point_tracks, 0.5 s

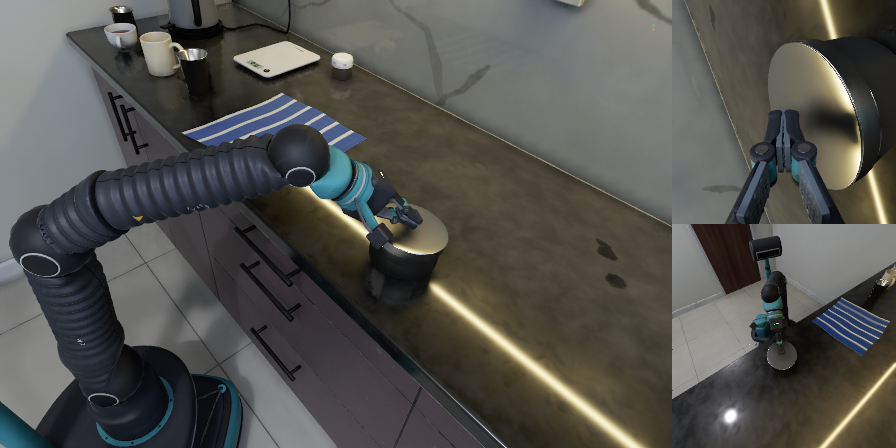R 121 -10 669, 72 33 61, -64 65 41, 0. Camera 539, 6 -72 -70
0: (358.9, 188.6, 0.596)
1: (414.4, 212.7, 0.665)
2: (405.6, 220.8, 0.673)

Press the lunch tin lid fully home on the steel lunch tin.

0: (354.1, 203.6, 0.613)
1: (408.8, 225.4, 0.682)
2: (400.3, 233.2, 0.690)
